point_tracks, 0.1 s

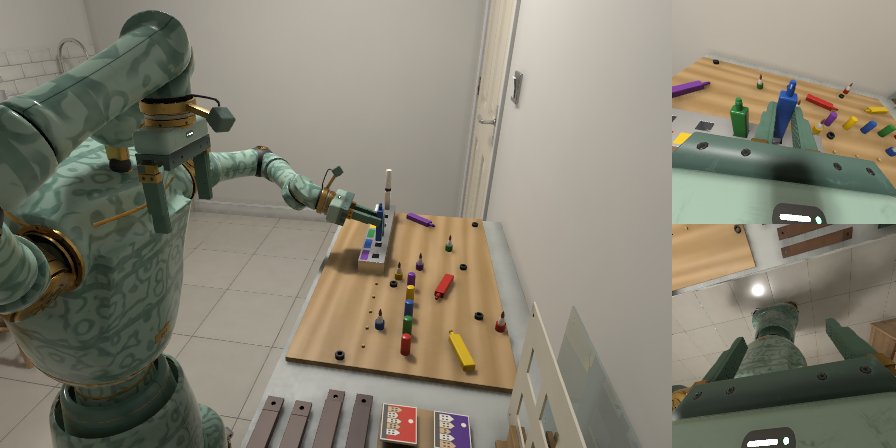R -217 -25 630, 0 90 43, -20 43 -88, 110. L 103 -13 1112, 94 33 -5, -19 43 -88, 21. Base. Camera 590, -1 -90 -43
0: (170.5, 122.1, 0.577)
1: (205.4, 189.2, 0.687)
2: (159.2, 224.7, 0.572)
10: (331.0, 202.7, 1.118)
11: (374.6, 221.3, 1.094)
12: (376.4, 214.6, 1.130)
base: (0.000, 0.000, 0.000)

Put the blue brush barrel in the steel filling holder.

0: (170.3, 122.1, 0.577)
1: (205.3, 189.3, 0.687)
2: (159.0, 224.8, 0.572)
10: (330.8, 205.4, 1.120)
11: (374.6, 222.9, 1.096)
12: (376.3, 216.5, 1.130)
